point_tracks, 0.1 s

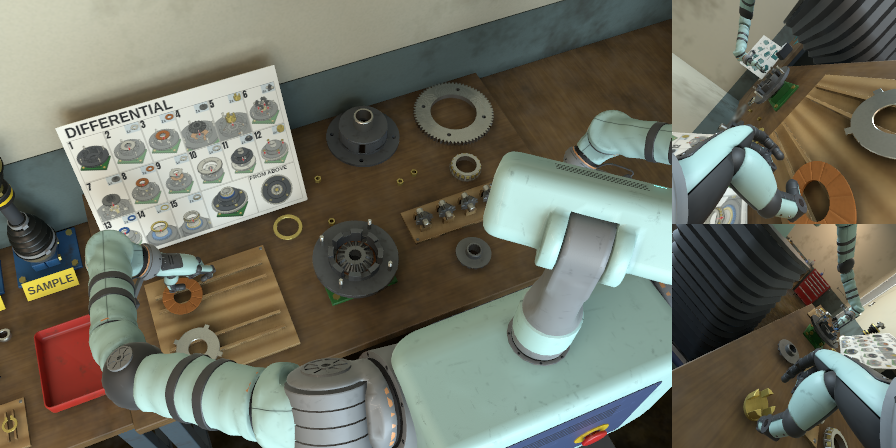R 420 -27 1319, 1 52 85, -90 37 -22, 33, tips 13 8 104, 13 70 105, 6 36 62. L -275 117 1269, 10 50 86, -93 36 -10, 18, tips 14 -18 91, 14 -61 92, 5 -36 62. Base. Camera 1180, -1 -52 -85
0: (559.8, 175.0, 1.217)
1: (553.6, 204.9, 1.325)
2: (531.8, 214.6, 1.313)
3: (0.013, 0.008, 0.104)
4: (0.013, 0.070, 0.105)
5: (0.006, 0.036, 0.062)
10: (174.3, 255.0, 1.166)
11: (184.1, 286.7, 1.267)
12: (202.6, 279.4, 1.271)
13: (0.014, -0.018, 0.091)
14: (0.014, -0.061, 0.092)
15: (0.005, -0.036, 0.062)
base: (0.000, 0.000, 0.000)

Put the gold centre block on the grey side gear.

0: (558.6, 177.2, 1.221)
1: (552.6, 206.8, 1.329)
2: (530.9, 216.6, 1.317)
4: (0.013, 0.071, 0.105)
5: (0.006, 0.037, 0.061)
10: (174.3, 255.0, 1.166)
11: (184.1, 286.7, 1.267)
12: (202.8, 279.3, 1.271)
13: (0.014, -0.017, 0.091)
